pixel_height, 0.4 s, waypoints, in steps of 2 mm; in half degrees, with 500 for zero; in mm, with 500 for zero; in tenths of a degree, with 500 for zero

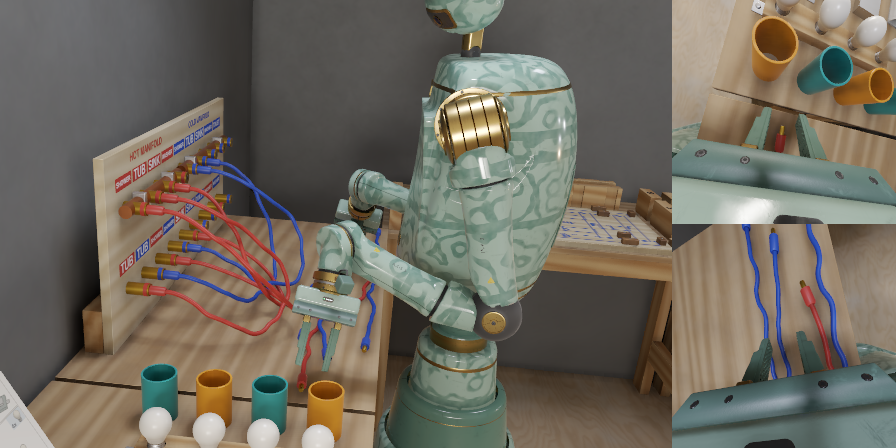R 73 588 1624, -13 84 52, 98 20 -9, 35. L -5 586 997, -18 86 -49, -98 -17 7, 35. Base. Camera 1460, 2 32 95, 100 -6 0

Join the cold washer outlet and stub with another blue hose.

R350239436500498499500 L311360437499501500500 B500489500
